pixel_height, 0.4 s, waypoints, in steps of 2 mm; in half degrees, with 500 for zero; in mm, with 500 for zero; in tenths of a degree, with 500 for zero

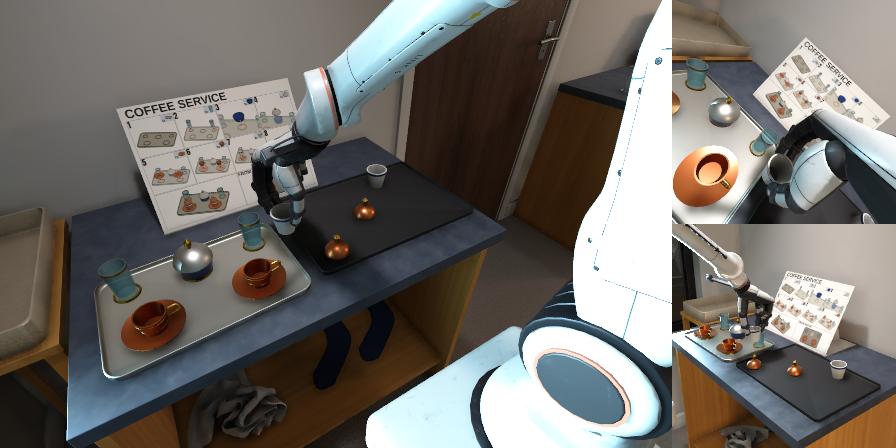R -117 429 591, 0 100 1, -70 -1 71, 47, tips 22 30 177, 34 98 178, 9 99 177, -15 60 80, -31 59 72. Base. Camera 1348, -1 62 78, 100 2 0

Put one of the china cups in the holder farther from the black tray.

R258227459499501500486t501515497i499493498m500495499r500502499l501500500 B500500500
